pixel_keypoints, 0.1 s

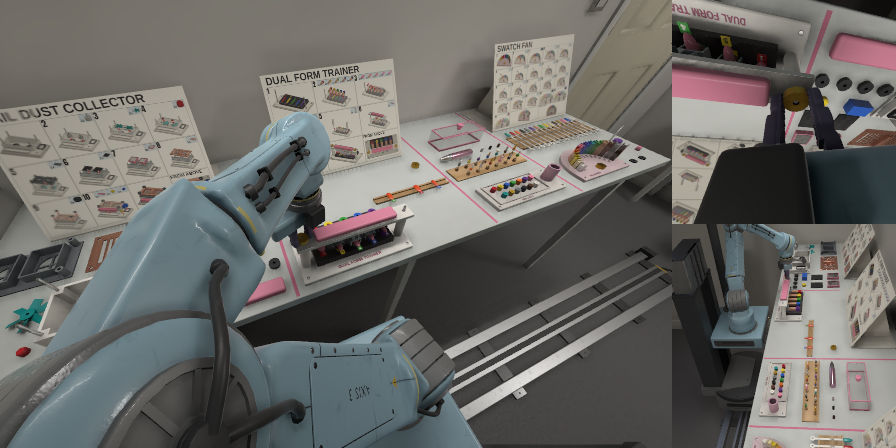R -60 19 500, -1 67 74, -71 52 -48, 24. Base. Camera 501, 0 -66 -75

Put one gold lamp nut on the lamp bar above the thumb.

R464444503477505499463518509 B500500500
